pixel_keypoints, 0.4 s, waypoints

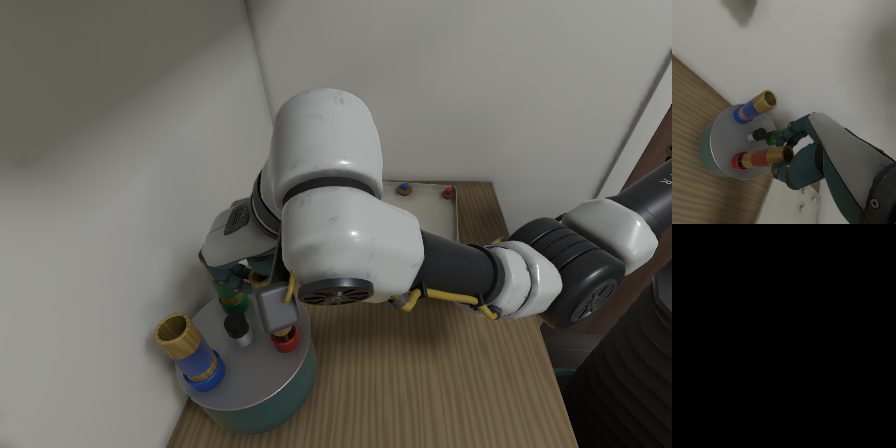R -88 69 405, 12 56 82, -98 -5 18, 23, tips 16 28 124, 24 66 125, 6 66 125, -10 43 56, -22 42 51. Base. Camera 1325, -9 -74 -67

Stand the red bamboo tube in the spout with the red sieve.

R391516526440594523418591516t501511497i499495499m500494498r500500500l500500500 B500500500
